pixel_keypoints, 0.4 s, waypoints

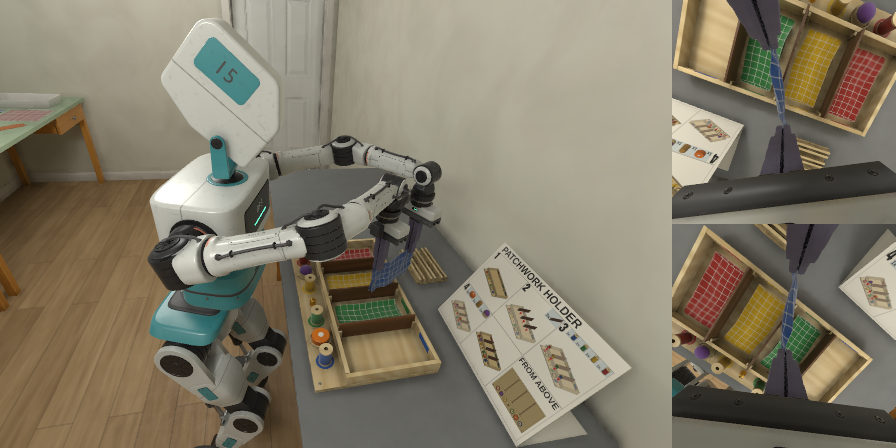R 125 122 1012, -7 84 54, 65 45 -61, 2. L 238 76 1099, -7 84 54, -65 -45 61, 2. Base. Camera 803, 7 -84 -53

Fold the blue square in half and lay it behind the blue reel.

R547510500539558497543562503 L580486500569530503576537497 B500500373
